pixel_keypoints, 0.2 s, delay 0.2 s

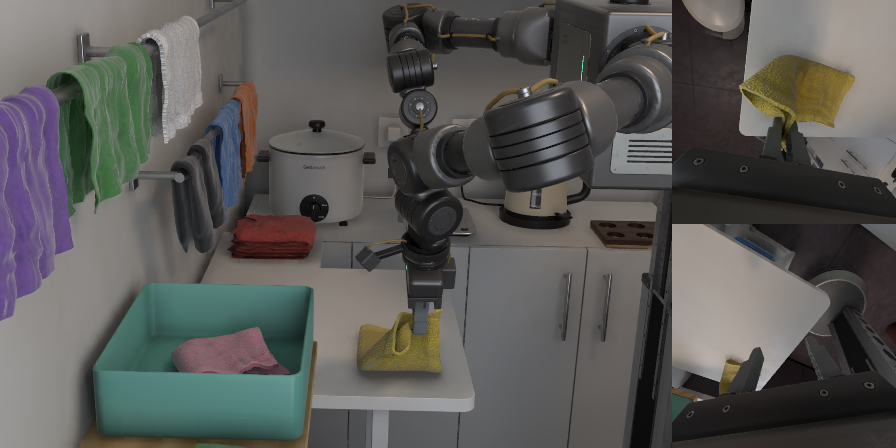R 156 -14 1775, -2 100 -1, 78 2 63, 60. L 124 148 1367, -1 82 57, 2 -57 82, 8. Base. Camera 645, 1 -95 -30

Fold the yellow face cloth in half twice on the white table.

R580396500 L584513546579615527580628525 B500500500
